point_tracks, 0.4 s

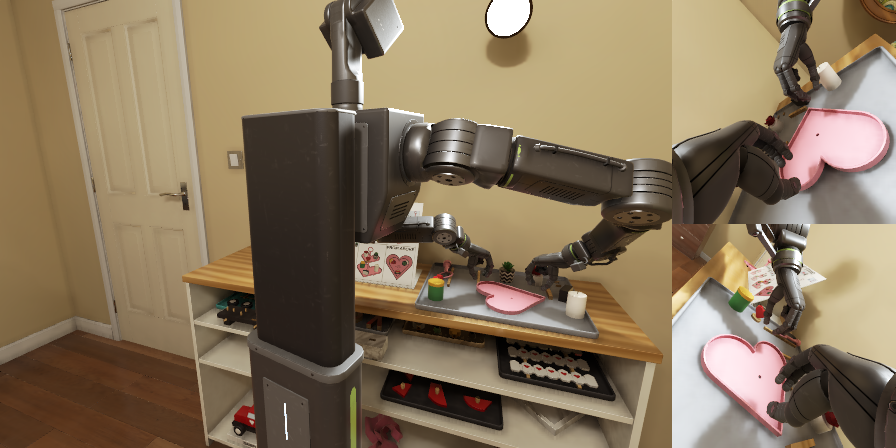R 568 169 953, -5 90 44, -55 -39 74, 22, tips 13 22 105, 20 57 105, 5 56 106, -8 34 56, -18 33 50. L 438 154 1026, 20 92 35, -95 26 -15, 21, tips 13 -22 104, 20 -57 105, 5 -56 105, -9 -34 55, -18 -33 50. Base. Camera 463, -2 -98 -22
0: (550.7, 246.1, 0.900)
1: (544.3, 287.0, 0.937)
2: (529.6, 279.3, 0.968)
3: (0.013, 0.022, 0.105)
4: (0.020, 0.057, 0.105)
5: (0.005, 0.056, 0.106)
6: (-0.008, 0.034, 0.056)
7: (-0.018, 0.033, 0.050)
10: (477.2, 238.2, 0.985)
11: (473.3, 275.8, 1.023)
12: (485.4, 271.9, 1.029)
13: (0.013, -0.022, 0.104)
14: (0.020, -0.057, 0.105)
15: (0.005, -0.056, 0.105)
16: (-0.009, -0.034, 0.055)
17: (-0.018, -0.033, 0.050)
base: (0.000, 0.000, 0.000)

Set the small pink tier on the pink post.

0: (550.8, 246.1, 0.906)
1: (544.6, 286.6, 0.944)
2: (529.9, 278.9, 0.975)
6: (-0.008, 0.034, 0.055)
10: (477.4, 237.8, 0.992)
11: (473.7, 275.1, 1.031)
12: (485.8, 271.1, 1.037)
15: (0.005, -0.056, 0.106)
17: (-0.018, -0.033, 0.049)
